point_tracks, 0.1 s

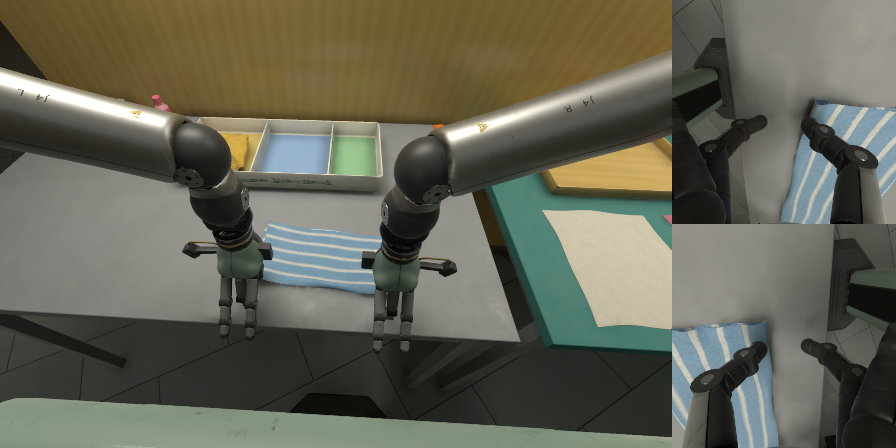R 100 144 553, 0 70 72, -8 71 -70, 35, tips 0 -27 145, 23 101 131, 0 26 147, -23 102 129. L -164 124 567, 0 69 73, 7 -72 69, 34, tips 0 27 145, 23 -103 129, 0 -25 146, -23 -102 129. Base. Head 3 52. Camera 559, 0 -61 -79
0: (395.7, 259.6, 0.467)
1: (385.4, 284.4, 0.572)
2: (386.8, 309.4, 0.534)
3: (0.000, -0.027, 0.145)
4: (0.023, 0.101, 0.131)
5: (0.000, 0.026, 0.147)
6: (-0.023, 0.102, 0.129)
10: (239.2, 247.4, 0.480)
11: (257.3, 273.1, 0.585)
12: (250.0, 296.8, 0.548)
13: (0.000, 0.027, 0.145)
14: (0.023, -0.103, 0.129)
15: (0.000, -0.025, 0.146)
16: (-0.023, -0.102, 0.129)
base: (0.000, 0.000, 0.000)
head: (0.051, 0.907)

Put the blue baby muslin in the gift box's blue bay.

0: (397.3, 255.4, 0.452)
1: (386.3, 281.3, 0.558)
2: (387.9, 306.9, 0.520)
4: (0.023, 0.103, 0.129)
6: (-0.023, 0.102, 0.130)
10: (236.1, 243.2, 0.466)
11: (255.2, 270.1, 0.572)
12: (247.6, 294.1, 0.534)
14: (0.023, -0.103, 0.128)
15: (0.000, -0.025, 0.147)
